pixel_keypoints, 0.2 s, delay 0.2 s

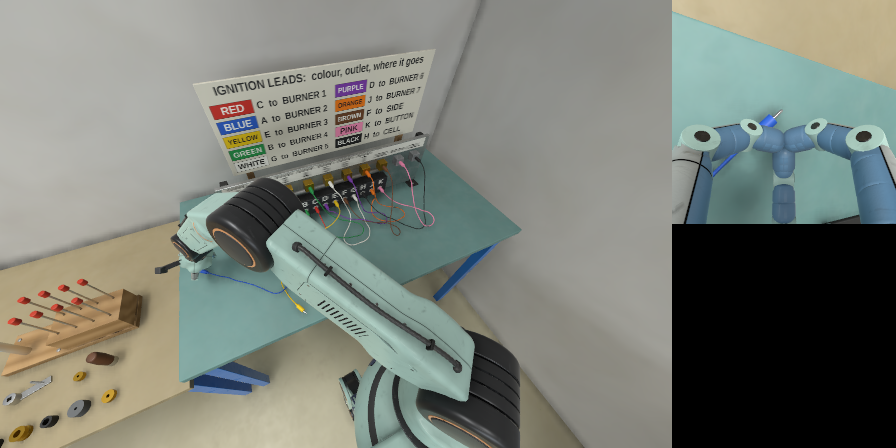R -467 139 756, -46 40 79, -11 -91 40, 0, tips 0 -8 133, 7 4 134, -7 4 134. Base. Camera 1547, 0 -62 -78

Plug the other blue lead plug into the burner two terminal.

R366545499364571489365552502t500487499i511507499m489507499
